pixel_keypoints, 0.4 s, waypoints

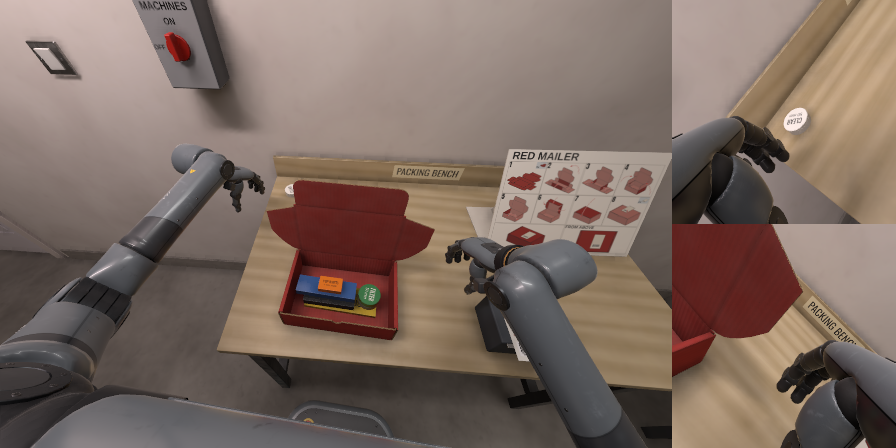R 286 111 582, 1 64 77, -12 -76 64, 61, tips 16 8 124, 27 85 125, 6 85 124, -16 86 121. L -270 -80 792, -3 66 75, -46 66 -59, 80, tips 16 2 123, 28 -95 125, 6 -95 125, -17 -95 121. Base. Head 8 50. Camera 653, 0 -64 -77

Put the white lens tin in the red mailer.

R646525500632597496615547504t500500500i500500500m500500500r500500500 L404401537405461542424436529t500499500i500501500m500500500r500500500
